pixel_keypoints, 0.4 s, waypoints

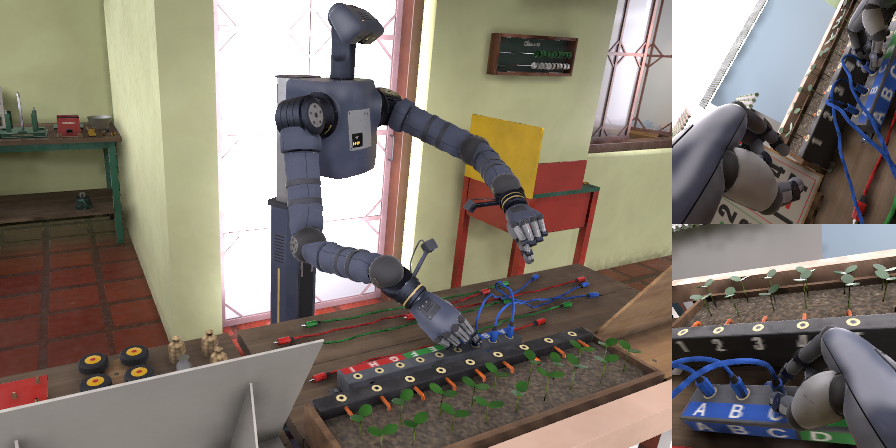R 281 233 1093, 70 61 36, 28 23 -93, 0, tips 15 37 123, 16 58 126, 7 45 63, -10 43 56, -22 41 51. L 448 77 1242, 24 95 -21, 22 16 96, 15, tips 15 -26 124, 15 -68 125, 7 -44 74, -10 -40 66, -22 -39 60. Base. Camera 611, 4 -95 -32

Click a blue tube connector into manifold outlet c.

R597628504632674505637680505t504531485i506466481m500500500r500500500l500500500 L675476499689551502692548496t500500500i500500500m500500500r500501500l500500500 B500500500
